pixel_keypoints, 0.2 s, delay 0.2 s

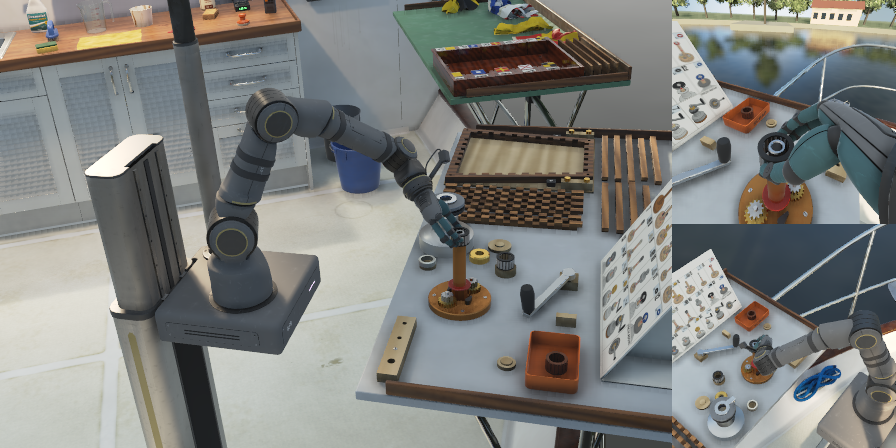R 255 22 1650, 71 67 21, -21 49 -85, 35, tips 13 15 105, 18 62 105, 3 62 105. Base. Camera 1003, -8 -87 -48

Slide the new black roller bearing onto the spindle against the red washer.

R582493517621542513619557521t501511498i499493499m500496499 B500500500
